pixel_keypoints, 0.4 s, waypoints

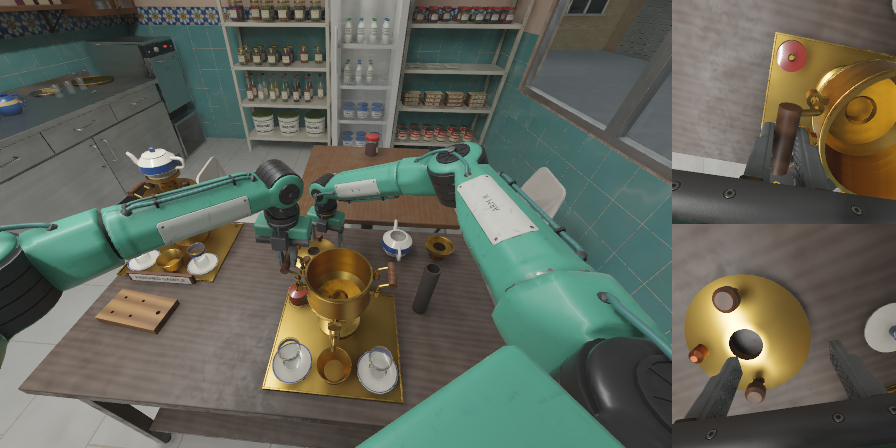R -32 57 904, -1 76 65, 95 21 -23, 84. L -113 84 624, -4 75 65, 100 9 -4, 19. Base. Head -27 40. Camera 1434, 0 -76 -65

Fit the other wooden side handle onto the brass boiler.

R489482500 L447499512457558511446555510 B500500500
